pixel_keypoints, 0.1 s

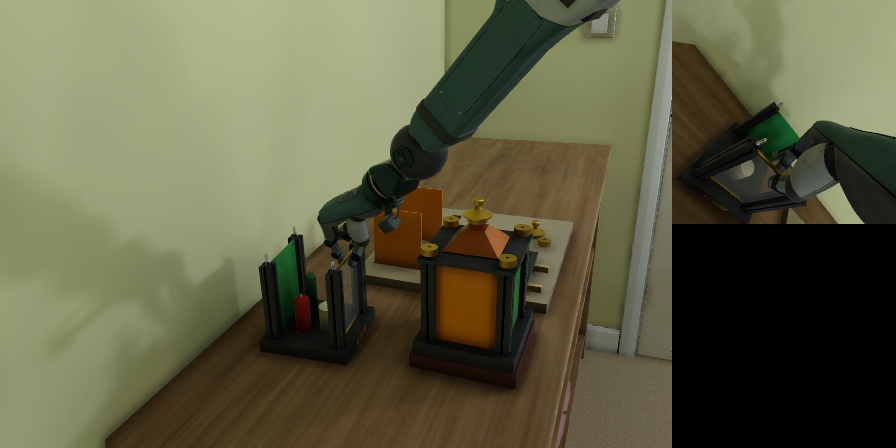R 16 53 977, 7 80 60, -89 -22 40, 0, tips 16 36 124, 17 54 126, 6 45 62. Base. Camera 1353, -6 -92 -38

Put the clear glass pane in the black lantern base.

R504455500518552498500544502t500493500i499512499m500499505
